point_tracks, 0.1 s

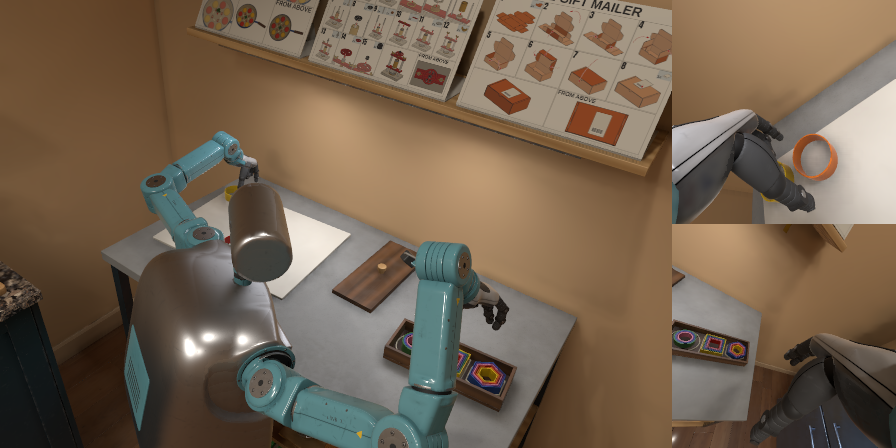R 239 192 1026, -6 83 56, 89 -21 40, 96, tips 15 -12 123, 21 106 124, 4 106 125. L -304 -135 1964, -6 83 55, -40 49 -78, 62, tips 15 5 124, 15 -99 125, 6 -44 75. Base. Camera 1110, 6 -83 -56
0: (480.0, 277.5, 0.959)
1: (440.4, 337.6, 1.003)
2: (491.3, 319.6, 1.050)
3: (0.015, -0.012, 0.123)
4: (0.021, 0.106, 0.124)
5: (0.004, 0.106, 0.125)
10: (246.5, 153.1, 1.897)
11: (241.3, 189.3, 1.932)
12: (253.6, 179.2, 1.995)
13: (0.015, 0.005, 0.124)
14: (0.015, -0.099, 0.125)
15: (0.006, -0.044, 0.075)
base: (0.000, 0.000, 0.000)

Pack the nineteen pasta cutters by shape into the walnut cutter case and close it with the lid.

0: (480.0, 277.4, 0.959)
1: (440.4, 337.5, 1.003)
2: (491.3, 319.5, 1.050)
10: (237.0, 148.2, 1.928)
11: (232.8, 184.0, 1.964)
12: (243.9, 173.6, 2.028)
